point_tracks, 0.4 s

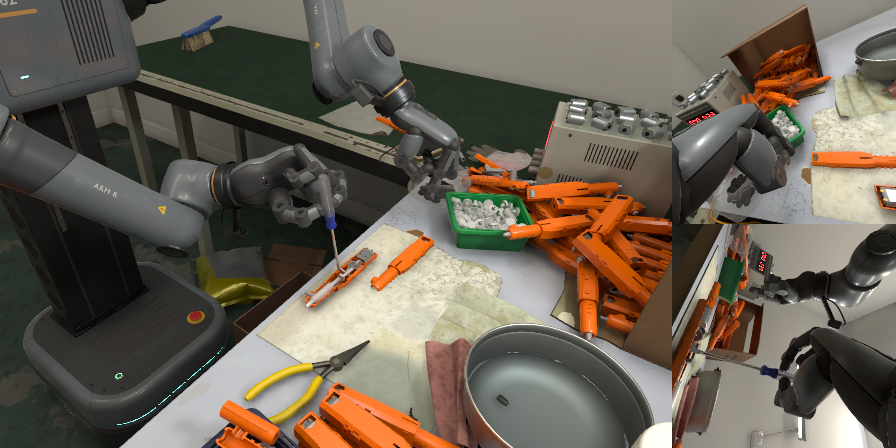R -6 -23 571, 65 47 -59, 69 -70 21, 1, tips 17 33 107, 25 56 108, 6 45 63, -14 43 57. L 145 -53 710, 0 91 40, -98 -7 16, 0, tips 24 -44 81, 24 -48 124, 6 -44 75, -13 -40 67. Camera 1192, 2 -82 -57
0: (275.0, 167.1, 0.643)
1: (324.3, 210.6, 0.569)
2: (335.8, 199.0, 0.574)
3: (0.017, 0.033, 0.107)
4: (0.025, 0.056, 0.108)
5: (0.006, 0.045, 0.063)
6: (-0.014, 0.043, 0.057)
10: (434.4, 111.2, 0.662)
11: (421.4, 188.8, 0.712)
12: (434.4, 189.5, 0.709)
13: (0.024, -0.044, 0.081)
14: (0.024, -0.048, 0.124)
15: (0.006, -0.044, 0.075)
16: (-0.013, -0.040, 0.067)

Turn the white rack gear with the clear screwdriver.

0: (271.1, 161.4, 0.634)
1: (321.0, 204.5, 0.561)
2: (332.1, 193.4, 0.565)
3: (0.018, 0.039, 0.105)
4: (0.024, 0.050, 0.105)
6: (-0.013, 0.043, 0.056)
10: (434.5, 111.2, 0.661)
11: (421.3, 188.7, 0.712)
12: (434.4, 189.5, 0.709)
13: (0.024, -0.044, 0.080)
14: (0.023, -0.047, 0.124)
16: (-0.013, -0.041, 0.066)
